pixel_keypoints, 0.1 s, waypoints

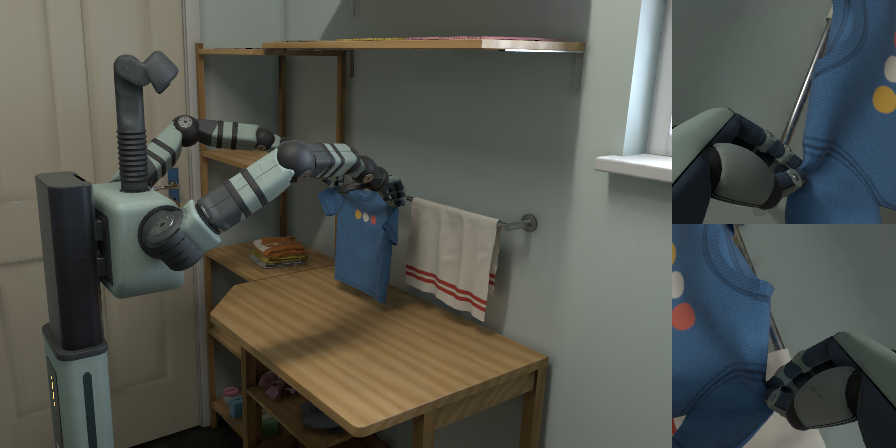R 161 -53 1799, 38 80 46, 39 -59 71, 0, tips 13 38 102, 17 49 105, 4 46 105, -11 43 102. L 3 -116 2014, 37 79 49, -92 40 4, 0, tips 12 -35 103, 16 -47 106, 3 -45 105, -11 -40 102. Base. Camera 726, 1 -97 -25

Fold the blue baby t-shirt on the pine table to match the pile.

R542416500t502514493i500488495m500495498r500500500 L485394500t503482492i501513494m501505498r500499500 B500500500
